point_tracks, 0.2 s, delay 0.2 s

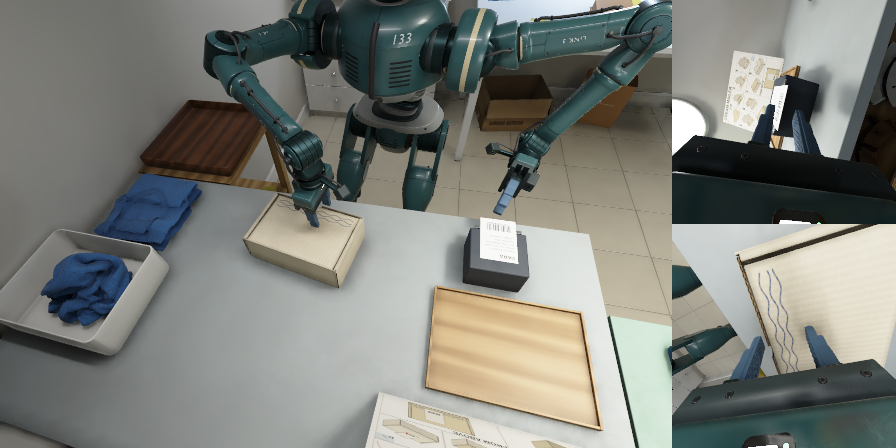R -38 -30 838, 12 54 83, -40 79 -45, 58. L 393 -43 815, -55 78 -31, 12 45 89, 26. Base. Camera 734, -9 -61 -79
0: (310.7, 179.0, 0.738)
1: (326.2, 198.6, 0.856)
2: (312.7, 223.3, 0.821)
10: (519.5, 168.2, 0.853)
11: (497.6, 209.5, 0.835)
12: (503.5, 200.0, 0.795)
base: (0.000, 0.000, 0.000)

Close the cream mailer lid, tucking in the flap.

0: (304.2, 173.2, 0.720)
1: (317.7, 200.0, 0.829)
2: (311.3, 211.8, 0.813)
10: (519.8, 175.7, 0.838)
11: (497.5, 218.0, 0.821)
12: (503.6, 208.7, 0.780)
